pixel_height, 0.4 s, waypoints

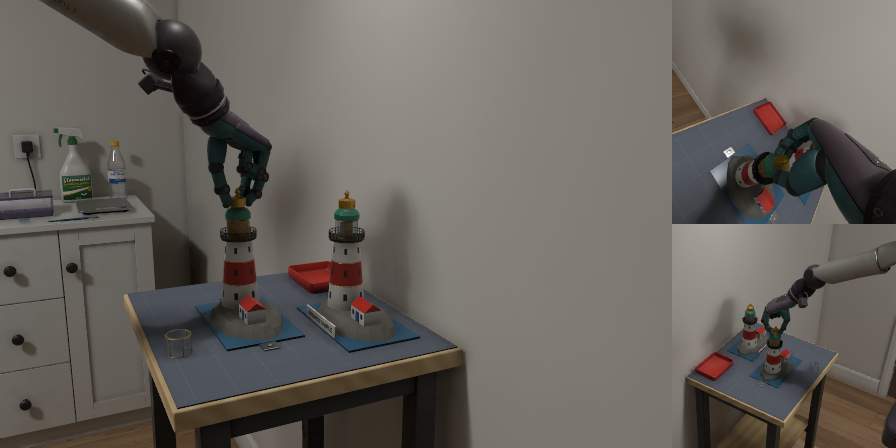R -150 157 893, -1 100 -2, 67 2 74, 17, tips 15 30 124, 24 61 125, 6 63 125, -10 42 56, -21 41 51. Base. Camera 346, 0 22 98, 100 -1 0

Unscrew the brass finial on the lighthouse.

R237196191502384500485t499512497i499494498m500494498r500500500l501500500 B500500500
